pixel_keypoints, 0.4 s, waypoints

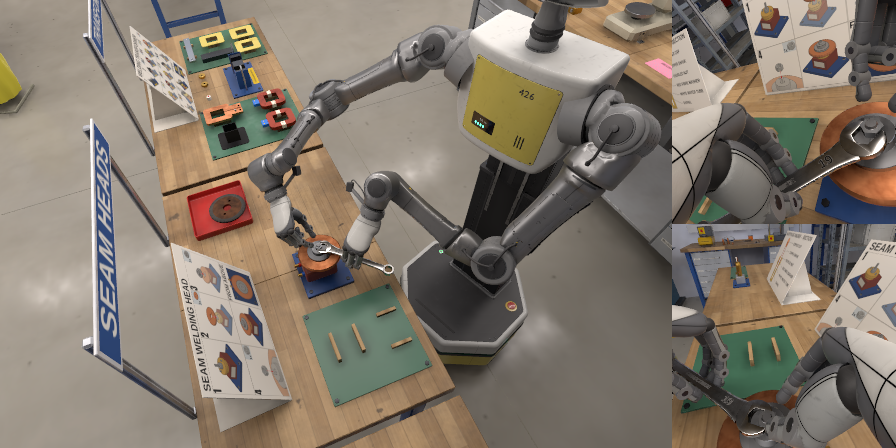R -73 43 1186, 63 54 56, -16 80 -58, 7, tips 16 34 135, 17 67 136, 7 47 80, -11 43 72. L 47 92 1177, -3 56 83, 45 -73 51, 15, tips 16 -35 134, 24 -66 135, 6 -66 136, -11 -66 132. Base. Camera 1121, -7 -60 -80

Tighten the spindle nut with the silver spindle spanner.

R448489504478519501476527506t500500500i500500500m500500500r500500500 L515511501514541498511550504t501484495i499510497m500504498r500502499 B500500500
